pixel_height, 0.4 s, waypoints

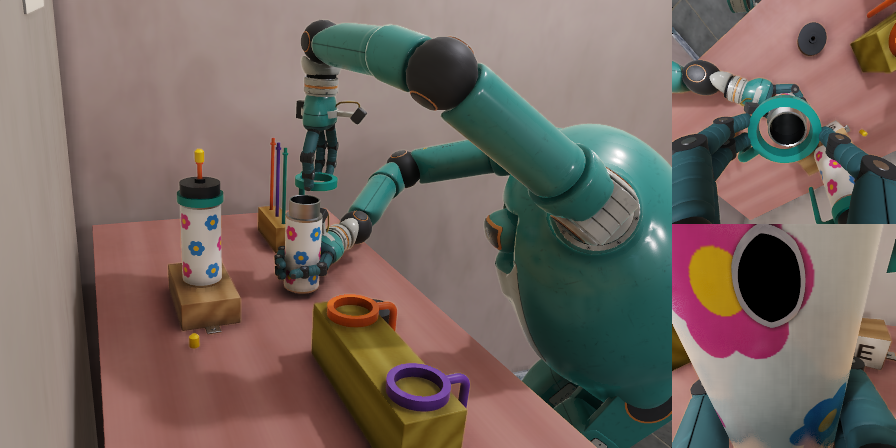R -65 472 1020, -57 10 -82, -82 1 57, 12, tips 0 -19 144, 12 10 144, -12 10 144. L -19 294 1056, 0 100 0, -28 0 -96, 70, tips 0 45 145, 12 -41 146, -12 -42 147. Base. Camera 527, 2 34 94, 100 -5 0

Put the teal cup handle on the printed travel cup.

R286274046500500500488t500513495i500496499m500494499 L316174233500500500486t500481497i500516498m500516498 B500500500
